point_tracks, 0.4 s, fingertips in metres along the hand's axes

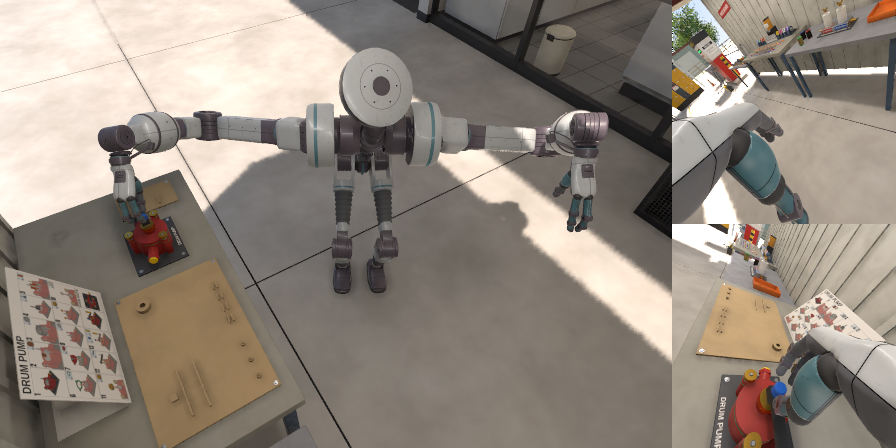R -660 -37 1450, 8 72 69, 5 69 -72, 30, tips 20 34 152, 36 87 154, 7 81 153. L 708 -46 1326, 0 66 75, -2 -75 66, 119, tips 21 14 152, 30 -130 154, 6 -130 154. Base. Camera 1230, 0 -66 -75
0: (124.5, 184.1, 1.367)
1: (141.4, 207.0, 1.468)
2: (137.3, 216.9, 1.432)
3 thumb: (0.020, 0.034, 0.152)
4 index: (0.036, 0.087, 0.154)
5 middle: (0.007, 0.081, 0.153)
10: (581.0, 179.7, 1.236)
11: (556.3, 192.4, 1.372)
12: (573.1, 225.3, 1.280)
13 thumb: (0.021, 0.014, 0.152)
14 index: (0.030, -0.130, 0.154)
15 middle: (0.006, -0.130, 0.154)
base: (0.000, 0.000, 0.000)

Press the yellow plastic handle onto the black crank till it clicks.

0: (123.7, 182.5, 1.362)
1: (140.9, 205.2, 1.464)
2: (136.4, 216.0, 1.425)
3 thumb: (0.021, 0.030, 0.153)
4 index: (0.033, 0.085, 0.155)
5 middle: (0.009, 0.086, 0.155)
10: (581.1, 179.6, 1.236)
11: (556.4, 192.3, 1.372)
12: (573.1, 225.2, 1.280)
base: (0.000, 0.000, -0.001)
